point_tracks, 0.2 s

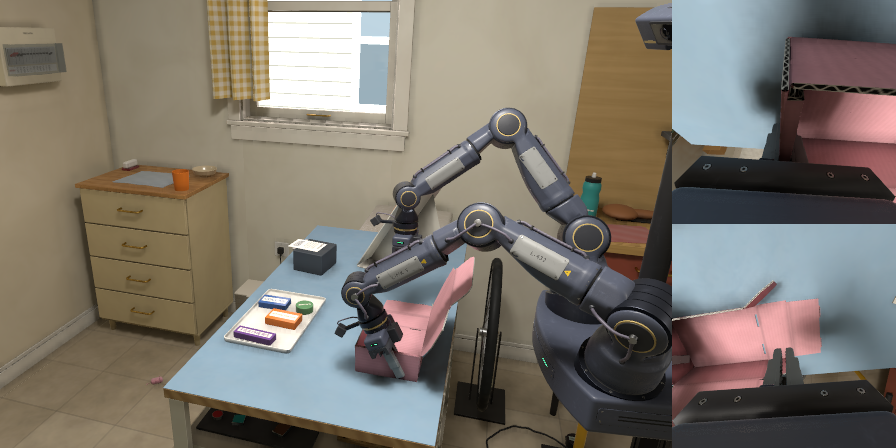R 192 138 1495, 1 96 28, 34 -26 90, 5. L 150 346 1255, 45 88 16, 30 -32 90, 9. Base. Camera 776, 1 -94 -34
0: (404.3, 231.1, 1.461)
1: (402.1, 273.4, 1.483)
2: (404.1, 270.3, 1.506)
10: (376.5, 326.2, 1.235)
11: (399.8, 365.7, 1.268)
12: (397.4, 372.7, 1.242)
base: (0.000, 0.000, 0.000)

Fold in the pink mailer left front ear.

0: (381.9, 238.0, 1.454)
1: (379.8, 279.5, 1.483)
2: (381.5, 276.7, 1.501)
10: (375.8, 329.6, 1.239)
11: (401.1, 369.3, 1.265)
12: (399.4, 374.2, 1.247)
